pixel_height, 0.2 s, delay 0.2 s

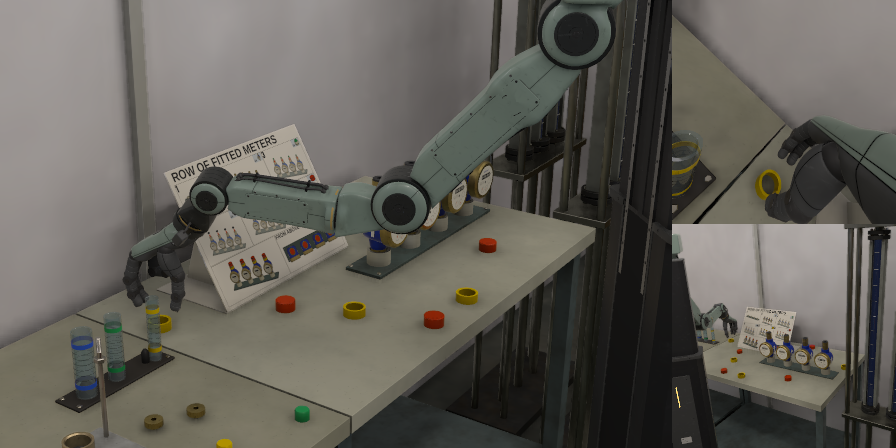R -335 879 1842, 1 100 0, -91 1 42, 57, tips 19 19 149, 31 94 150, 9 95 150, -14 49 79. Base. Camera 941, 0 37 93, 100 0 0

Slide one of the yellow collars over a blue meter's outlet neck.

R156300057500500501501t500500500i500500500r500500500 B500500500
